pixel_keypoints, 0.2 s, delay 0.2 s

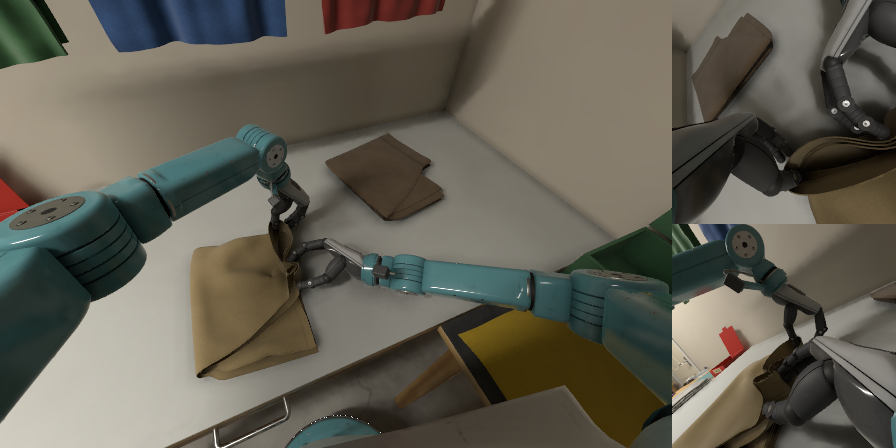R -77 98 558, -90 44 -1, -37 -75 55, 44, tips 15 17 124, 21 76 125, 4 75 125. L -126 -1 649, -41 70 58, -71 16 -69, 23, tips 15 -27 124, 21 -64 125, 4 -65 125. Base. Head -12 50. Camera 1370, 0 -64 -77

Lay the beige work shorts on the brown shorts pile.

R515531500467587503459552497t500502500i500500500m500500500 L465440502442499506454496498t500498500i500500500m500501500 B500500500 E500500
